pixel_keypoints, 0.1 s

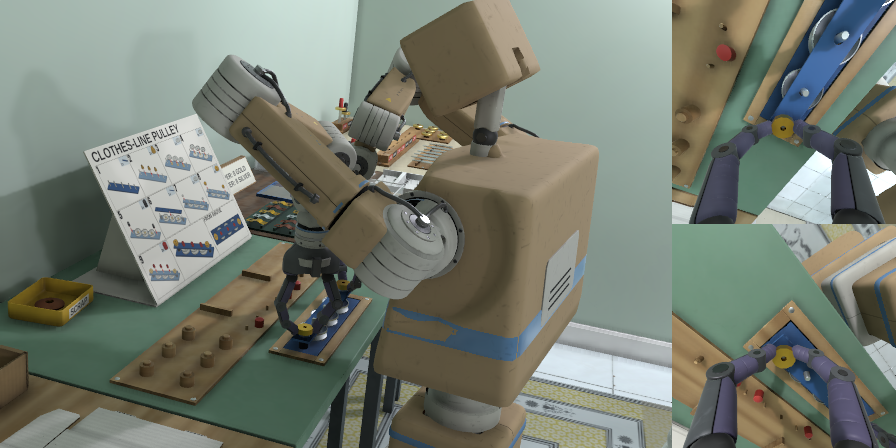R 21 109 1523, -9 94 32, 45 33 -83, 15, tips 0 -16 144, 0 16 145. L -50 169 1326, -9 94 32, 96 0 28, 19, tips 0 17 145, 0 -19 146. Base. Camera 635, 9 -94 -32

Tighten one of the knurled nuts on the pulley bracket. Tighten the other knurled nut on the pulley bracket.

R515496498506581494510588502t500536476i500451460 L476549499476649497462649502t500463475i500553458 B500500500
